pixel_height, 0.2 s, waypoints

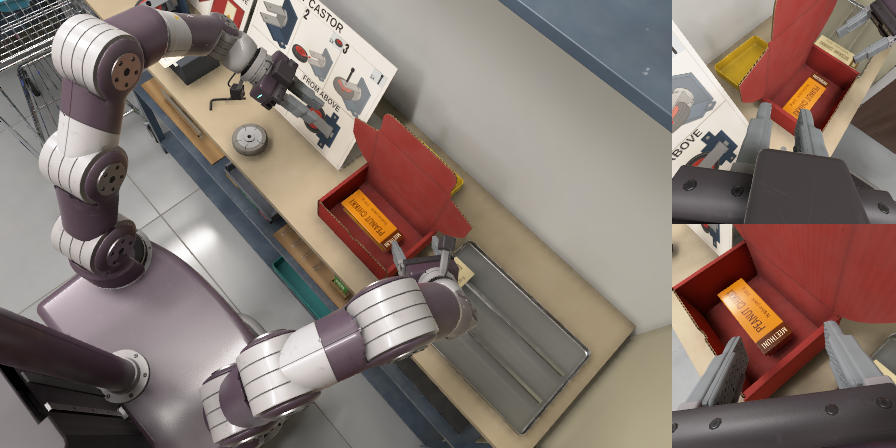R 212 938 359, -11 61 79, 99 -1 15, 75. L -6 805 596, 78 57 -27, -33 0 -95, 26. Base. Camera 1073, 5 92 40, 100 -5 0

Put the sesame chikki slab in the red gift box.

R426261137501525500500 L312109268500500500500 B500500500
